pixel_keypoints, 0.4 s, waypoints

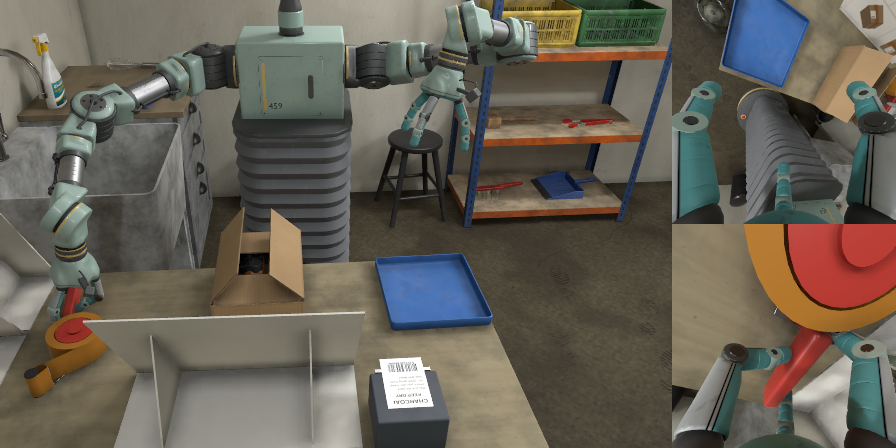R -552 185 1255, -13 84 53, -98 -3 -19, 72, tips 0 2 134, 37 30 147, -70 45 145. L 199 -188 1256, -24 90 36, -47 22 -86, 142, tips 0 82 146, 71 -41 146, -71 -41 146. Base. Camera 1695, 0 -85 -53

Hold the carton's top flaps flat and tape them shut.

R239559499263626498227625501t500519481i489477496m508478504 L608287500577374500602364500t500499500i500500500m500500500 B500500500
